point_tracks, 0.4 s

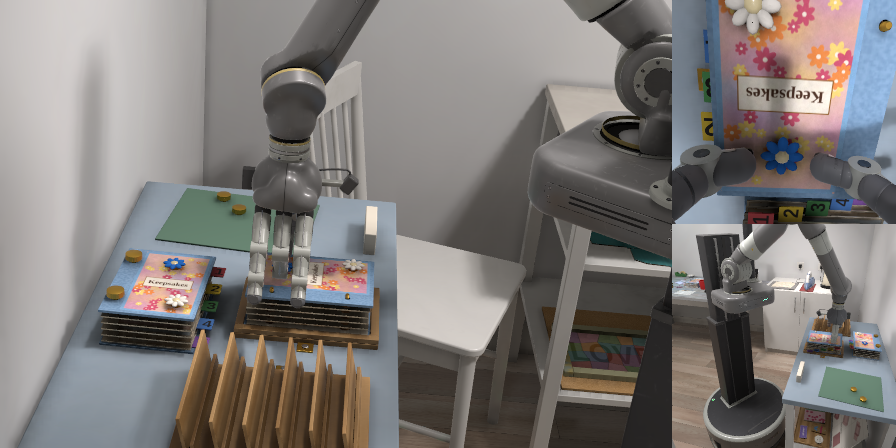R -80 61 1623, -7 91 42, -3 41 -91, 39, tips 0 -33 158, 30 123 159, 0 30 160, -30 123 159. Base. Camera 866, 7 -89 -45
0: (285.7, 190.0, 1.573)
1: (282.8, 255.1, 1.650)
2: (279.9, 272.8, 1.596)
3: (0.000, -0.033, 0.158)
4: (0.030, 0.123, 0.159)
5: (0.000, 0.030, 0.160)
6: (-0.030, 0.123, 0.159)
base: (0.000, 0.000, 0.000)

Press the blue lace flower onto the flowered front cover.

0: (286.0, 188.2, 1.570)
1: (282.9, 252.5, 1.648)
2: (279.8, 270.8, 1.595)
3: (0.000, -0.034, 0.158)
4: (0.030, 0.124, 0.157)
5: (0.000, 0.029, 0.160)
6: (-0.030, 0.124, 0.157)
